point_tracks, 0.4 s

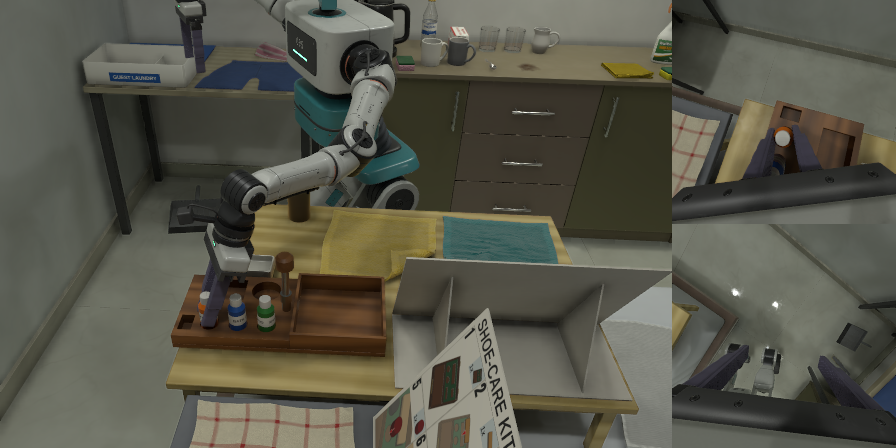R -402 -465 1649, -2 83 56, -42 -52 75, 128. L -240 165 1078, -34 85 42, -37 -52 77, 31. Base. Camera 809, 2 -83 -56
0: (188.4, 16.3, 1.582)
1: (200.1, 67.8, 1.594)
2: (187.7, 51.9, 1.705)
10: (222.2, 258.7, 1.028)
11: (203.2, 303.0, 1.098)
12: (208.5, 320.4, 1.059)
base: (0.000, 0.000, 0.000)

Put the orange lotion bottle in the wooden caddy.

10: (222.2, 258.2, 1.028)
11: (202.7, 300.9, 1.101)
12: (209.1, 321.7, 1.054)
